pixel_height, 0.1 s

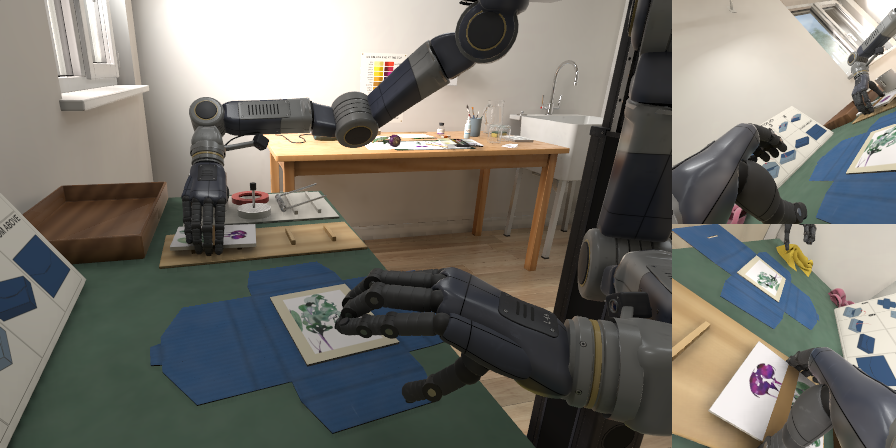R -218 299 758, -2 100 -3, 20 -3 -98, 96, tips 15 -13 122, 21 106 124, 4 103 125, -13 104 121, -28 100 105. L 49 224 314, -71 64 29, 59 77 -25, 70, tips 15 -4 124, 21 -89 125, 4 -89 125, -13 -90 122, -28 -92 108. Base. Camera 317, 1 33 94, 100 -2 0

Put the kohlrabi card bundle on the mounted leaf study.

R216230031500501500491t499513503i500494502m500493501r500496501l500500500 L386348093500500500501t500500500i500499500m500499500r500500500l500500500 B500500500
